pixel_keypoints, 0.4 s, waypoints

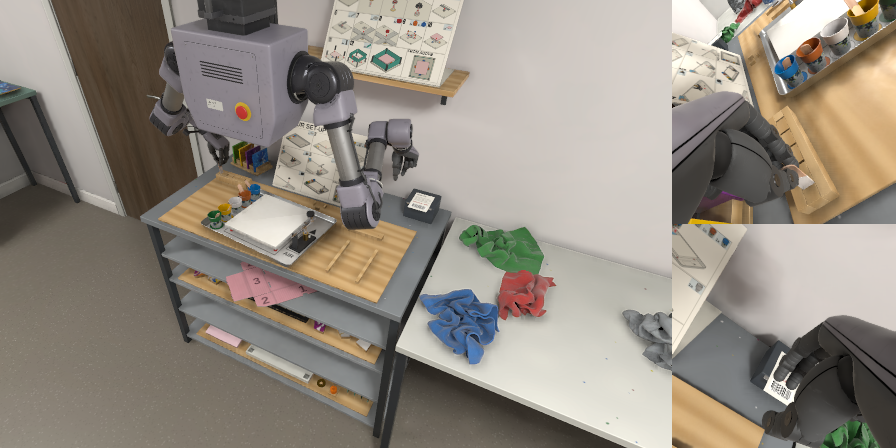R 220 -176 1486, -6 83 55, 45 -47 76, 31, tips 15 24 124, 22 69 125, 5 70 125, -11 40 66, -27 38 59. L -510 -270 1844, -2 79 61, -89 -29 34, 0, tips 15 -41 124, 21 -53 125, 5 -53 125, -11 -40 61, -27 -38 56. Base. Camera 1019, 2 -79 -61

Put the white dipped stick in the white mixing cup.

R566377500557429497563419503t500500500i500501500m500500500r500500500l499500499 L380365495t501490496i499507497m500503499r500499497l500499498 B500500500
